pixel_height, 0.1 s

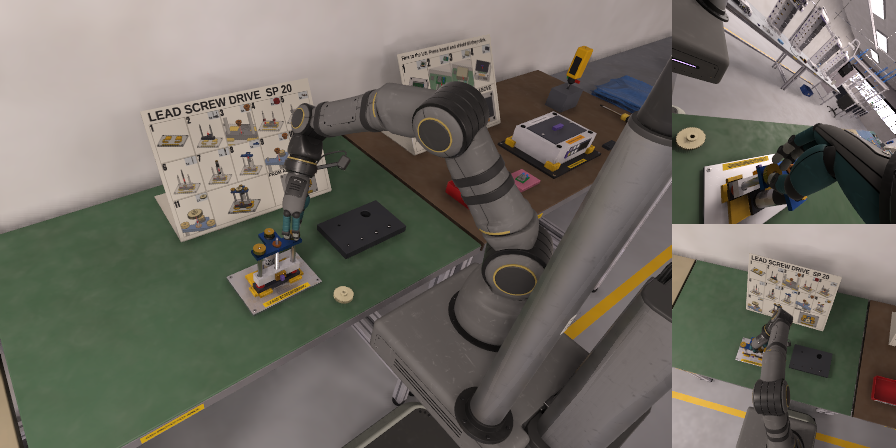R -27 647 702, -1 100 0, -28 0 -96, 12, tips 12 28 104, 20 52 106, 6 53 106. Base. Camera 788, 6 66 75, 100 -9 0

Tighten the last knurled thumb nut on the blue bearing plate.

R294232133500514499501t503500501i500500500m499500501 B500500500
